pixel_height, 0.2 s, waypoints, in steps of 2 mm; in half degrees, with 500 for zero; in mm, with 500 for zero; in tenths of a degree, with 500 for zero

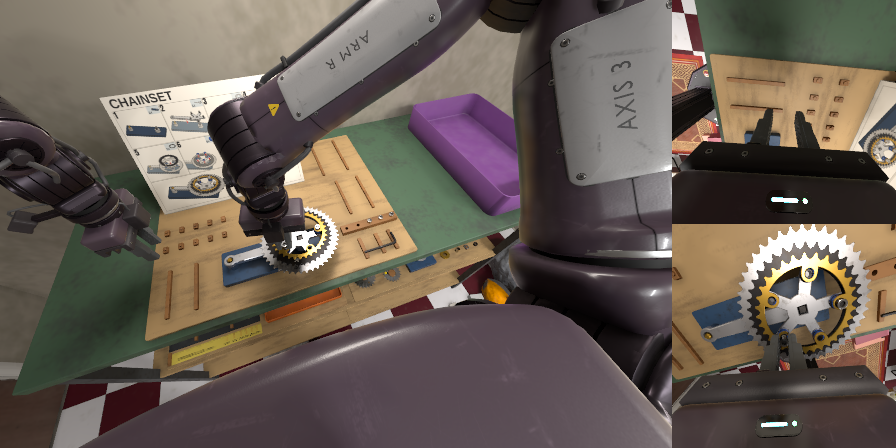R -114 433 245, 0 100 -1, 99 0 13, 11. L -387 419 226, 0 100 0, -33 0 94, 30. Base. Camera 1389, 0 83 56, 100 0 0

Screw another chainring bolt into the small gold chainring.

R283243476500500500490 L151247485 B500500500
